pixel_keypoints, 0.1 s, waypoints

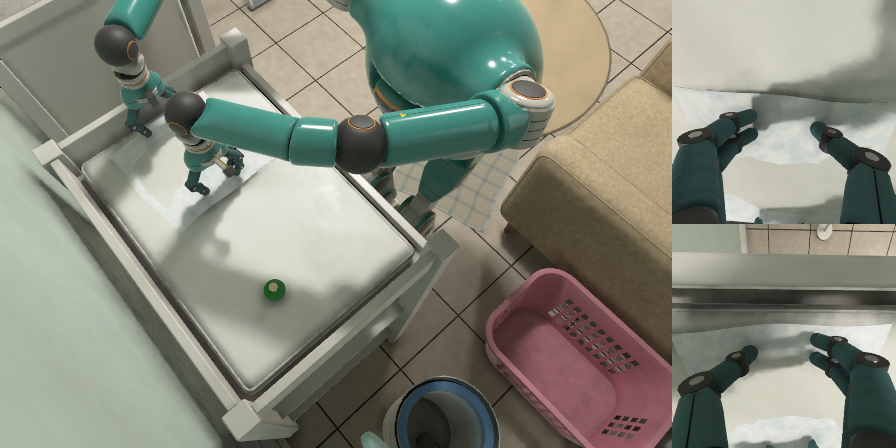R -395 -231 1090, 1 39 92, 72 -65 27, 57, tips 0 -38 146, 12 36 147, -12 36 147. L -250 -97 1035, 1 39 92, -71 65 -26, 58, tips 0 38 145, 12 -37 146, -12 -37 147. Camera 1837, 0 -40 -92

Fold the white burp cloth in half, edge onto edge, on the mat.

R307299510311366507342334510t500499500i500501500m500501500 L370390511371449509397419508t500500500i500500500m500500500
